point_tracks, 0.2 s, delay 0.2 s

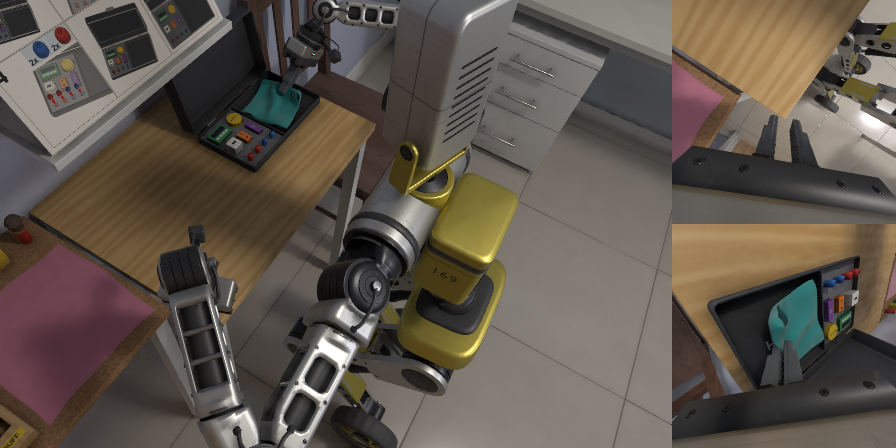R -126 -337 1289, -49 79 38, -34 23 -91, 3. L -224 143 911, -7 38 92, 98 18 0, 18. Base. Camera 939, 9 -55 -83
0: (306.9, 42.8, 1.244)
1: (286.2, 87.2, 1.299)
2: (282.2, 87.1, 1.278)
10: (195.3, 286.4, 0.800)
11: (218.4, 306.6, 0.911)
12: (196.8, 302.7, 0.911)
base: (0.000, 0.000, 0.000)

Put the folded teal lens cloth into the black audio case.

0: (309.6, 44.9, 1.262)
1: (289.0, 88.5, 1.319)
2: (284.7, 88.3, 1.295)
10: (195.3, 286.5, 0.801)
11: (218.4, 306.6, 0.911)
12: (196.8, 302.8, 0.911)
